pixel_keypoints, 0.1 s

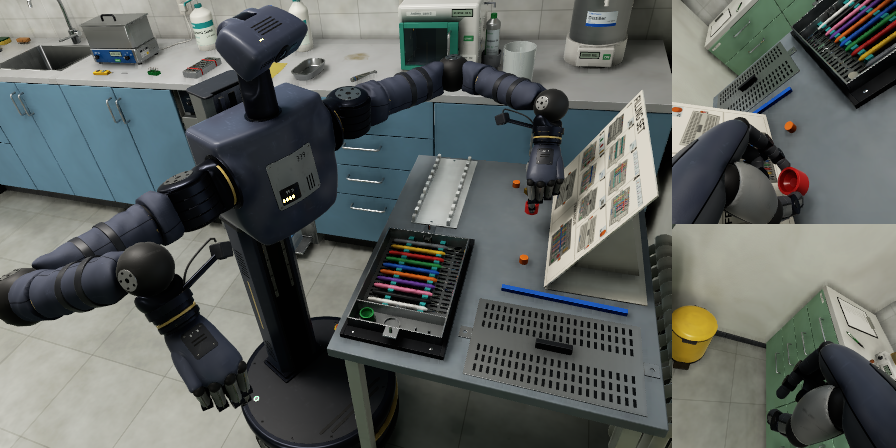R -144 244 736, 13 78 61, 68 38 -62, 5, tips 15 33 124, 16 61 125, 6 44 74, -10 40 66, -21 39 59. L 457 -49 1184, 13 77 62, 31 -63 71, 15, tips 15 -25 125, 15 -66 125, 7 -44 64, -10 -42 57, -22 -41 52. Base. Camera 1707, -13 -78 -61

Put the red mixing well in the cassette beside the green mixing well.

R377670500394741502406758498t500500500i500500500m500501499r500501499l500500500 L688410480682472478683480485t501493499i501507498m500500500r500500500l501501500
